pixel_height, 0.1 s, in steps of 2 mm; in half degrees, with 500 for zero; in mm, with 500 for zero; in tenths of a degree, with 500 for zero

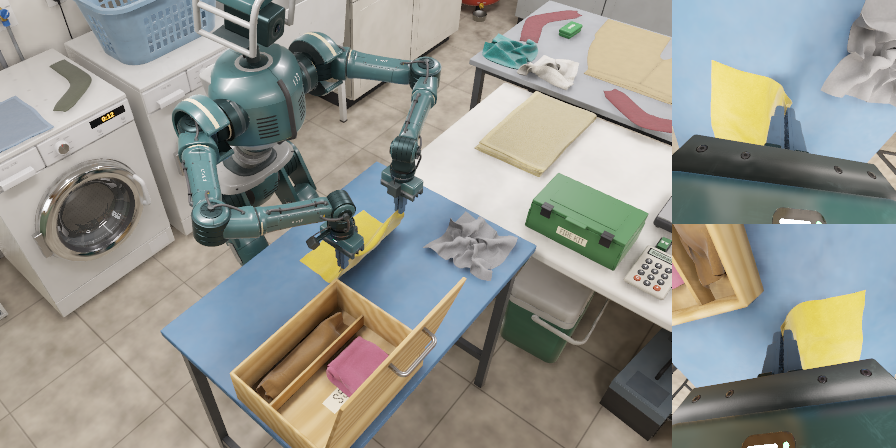R -24 1176 1004, 0 100 1, -74 -1 68, 3. L 138 1160 1187, -1 100 0, 74 1 -67, 3. Base. Camera 2084, -3 72 70, 100 4 0

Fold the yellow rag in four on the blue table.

R343263452499500499502 L400209460499500499502 B500500500
